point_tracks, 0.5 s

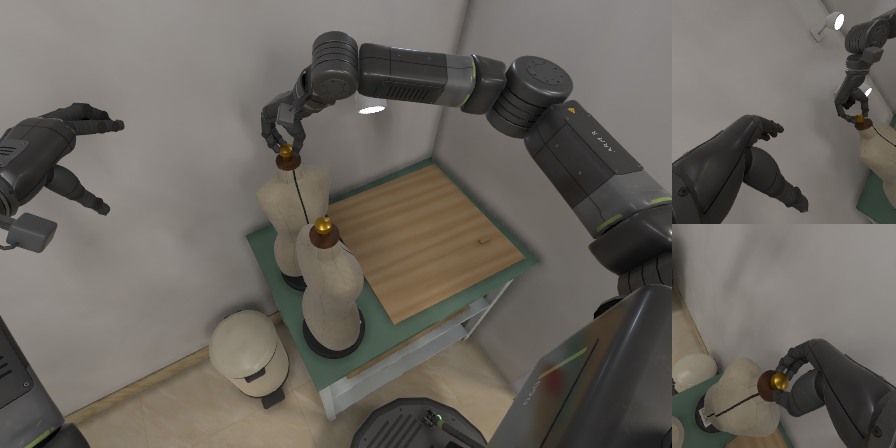R -97 -150 693, 1 57 82, -85 -42 31, 18, tips 13 30 123, 24 65 125, 5 63 124, -10 41 57, -22 41 51. L -315 -80 480, 12 4 99, -11 99 -3, 96, tips 15 12 123, 21 -106 124, 4 -106 125, -13 -107 122, -28 -104 102. Base. Camera 1640, -3 -60 -80
0: (277.5, 94.1, 0.595)
1: (294.1, 150.7, 0.687)
2: (278.4, 143.7, 0.699)
3: (0.013, 0.030, 0.123)
4: (0.024, 0.065, 0.125)
5: (0.005, 0.063, 0.124)
6: (-0.010, 0.041, 0.057)
7: (-0.022, 0.041, 0.051)
10: (16.2, 141.0, 0.361)
11: (100.1, 206.8, 0.478)
12: (111.0, 123.2, 0.481)
13: (0.015, 0.012, 0.123)
14: (0.021, -0.106, 0.124)
15: (0.004, -0.106, 0.125)
16: (-0.013, -0.107, 0.122)
17: (-0.028, -0.104, 0.102)
base: (0.000, 0.000, 0.000)

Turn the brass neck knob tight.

0: (276.3, 93.4, 0.594)
1: (290.0, 149.1, 0.688)
2: (281.1, 144.1, 0.697)
3: (0.020, 0.060, 0.110)
4: (0.022, 0.049, 0.119)
5: (0.005, 0.050, 0.118)
6: (-0.010, 0.043, 0.056)
10: (16.0, 141.3, 0.361)
11: (99.9, 206.9, 0.478)
12: (110.8, 123.3, 0.481)
